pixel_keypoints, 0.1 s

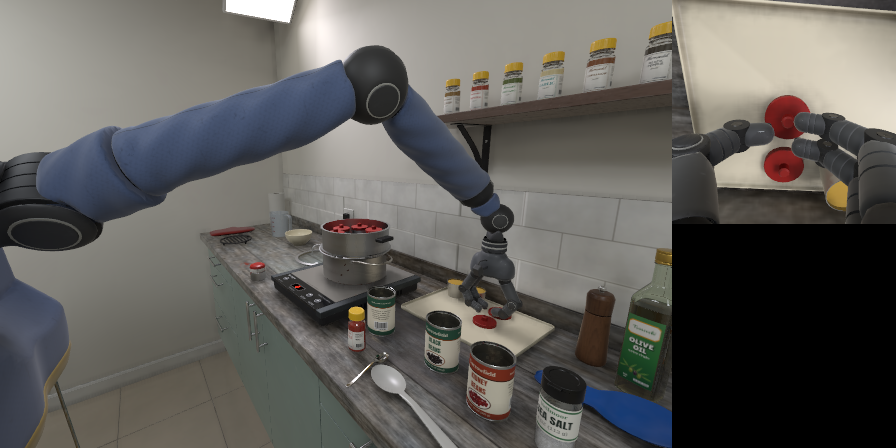R 419 243 834, 2 97 22, -55 -17 82, 19, tips 0 -22 159, 15 20 160, -15 19 160. Base. Camera 468, -3 -98 -22

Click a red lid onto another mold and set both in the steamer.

R652578504654642508643635500t500500500i500501500m500500500 B500500500
